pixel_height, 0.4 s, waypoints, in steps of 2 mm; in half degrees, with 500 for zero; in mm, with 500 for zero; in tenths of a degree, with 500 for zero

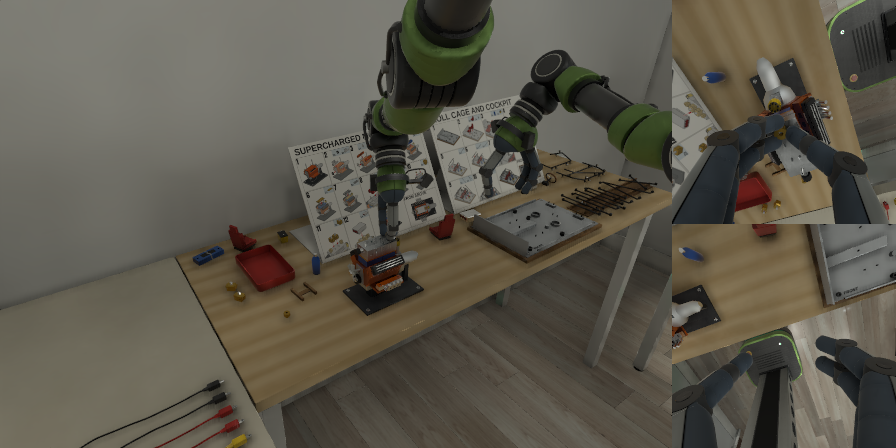R 352 410 856, 0 100 0, 95 0 30, 65, tips 0 -42 145, 12 40 146, -12 40 146. L 100 483 808, 1 100 3, 4 3 -100, 2, tips 0 10 145, 12 -8 147, -12 -9 146. Base. Camera 1421, -1 50 87, 100 3 0

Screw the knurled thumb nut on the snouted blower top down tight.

R506187506500500501501t500500500i500500500m500500500 L387230470497567501498t500488495i500511495m500509496 B500500500
